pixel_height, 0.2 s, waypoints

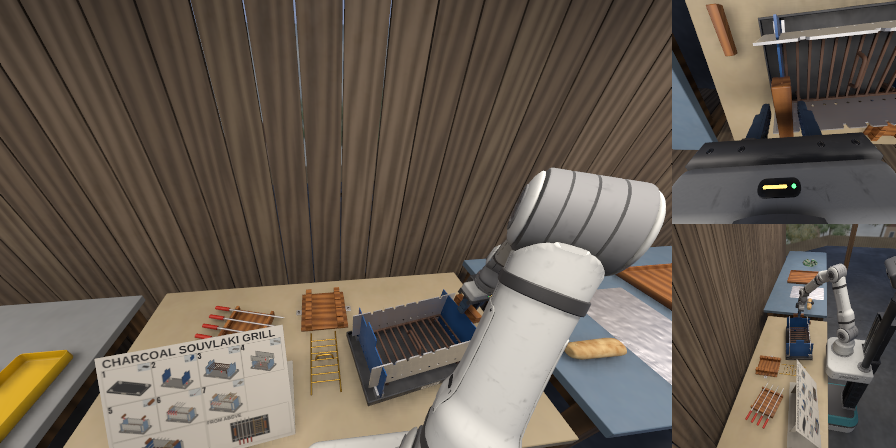R 415 599 452, -4 99 15, -97 0 -24, 38. Base. Camera 800, 0 54 84, 100 0 0

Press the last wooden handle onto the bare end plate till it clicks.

R467307200500500500501 B500500500
